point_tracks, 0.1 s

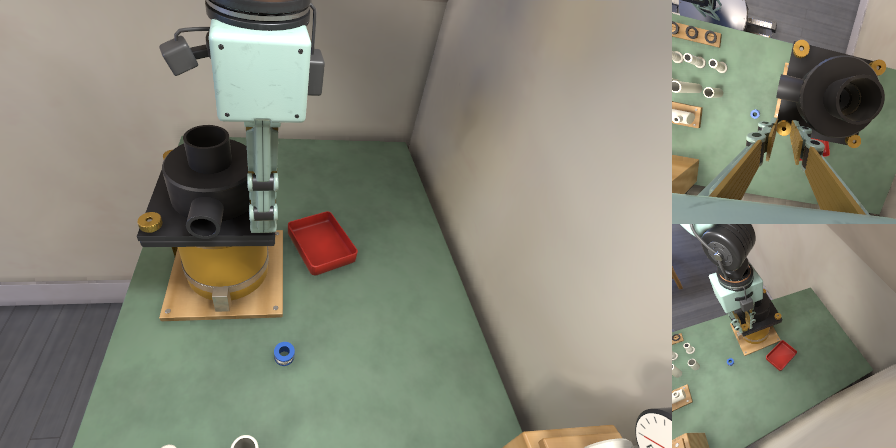R -97 -22 507, -12 69 71, -17 -72 67, 26. Camera 581, 9 -71 -70
0: (260.3, 128.2, 0.421)
1: (262.5, 219.0, 0.491)
2: (261.1, 194.8, 0.522)

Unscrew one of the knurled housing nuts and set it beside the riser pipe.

0: (260.2, 128.7, 0.421)
1: (262.1, 212.0, 0.500)
2: (261.5, 201.5, 0.514)
